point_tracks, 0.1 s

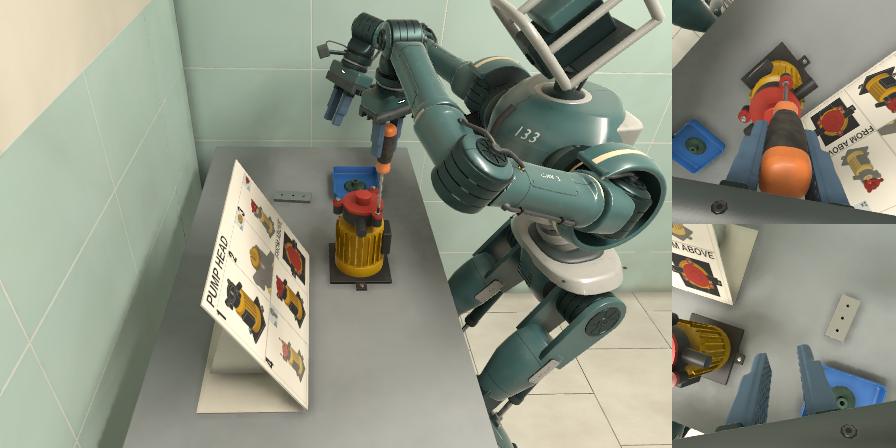R -6 -250 1230, -38 86 35, -53 -51 68, 24. L 92 -147 999, -8 76 64, -78 36 -52, 29. Base. Camera 808, 3 -80 -59
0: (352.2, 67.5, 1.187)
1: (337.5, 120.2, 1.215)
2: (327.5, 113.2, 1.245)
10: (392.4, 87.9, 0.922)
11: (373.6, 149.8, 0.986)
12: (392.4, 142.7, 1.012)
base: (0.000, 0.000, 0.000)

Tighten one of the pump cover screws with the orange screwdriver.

0: (352.0, 67.6, 1.188)
1: (337.4, 120.2, 1.215)
2: (327.4, 113.2, 1.245)
10: (391.6, 90.1, 0.924)
11: (378.8, 149.6, 0.996)
12: (386.5, 146.7, 1.006)
